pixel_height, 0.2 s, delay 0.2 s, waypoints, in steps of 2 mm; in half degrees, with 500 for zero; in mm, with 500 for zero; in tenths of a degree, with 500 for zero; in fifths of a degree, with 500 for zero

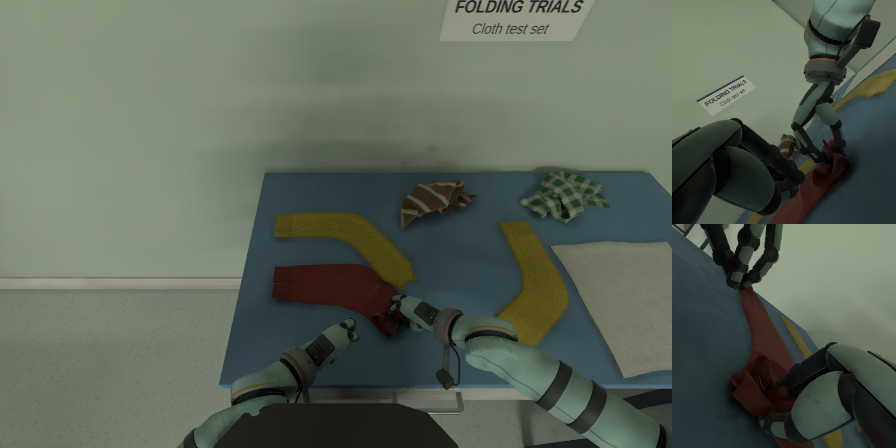R 129 627 254, -23 94 23, -65 -33 68, 11, tips 13 25 105, 18 49 107, 4 49 106. L 31 581 198, 44 79 43, -57 61 -55, 0, tips 11 -37 101, 19 -40 105, 3 -42 105. Base. Head 0 48. Camera 1444, 0 78 63, 100 0 0

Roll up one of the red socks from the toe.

R393314408501501501489t500501500i499493498m500492499 L352335431500500500501t500500501i500500500m500501500 B500500500 E497500
